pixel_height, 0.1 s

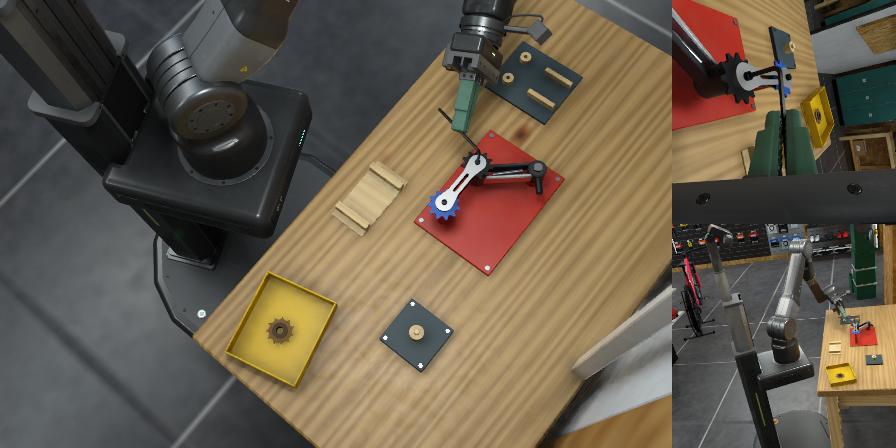R 94 988 515, -25 37 -90, -37 -89 -26, 3. Camera 1109, -9 94 34, 100 9 0

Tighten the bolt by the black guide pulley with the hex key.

R467120121500512499497
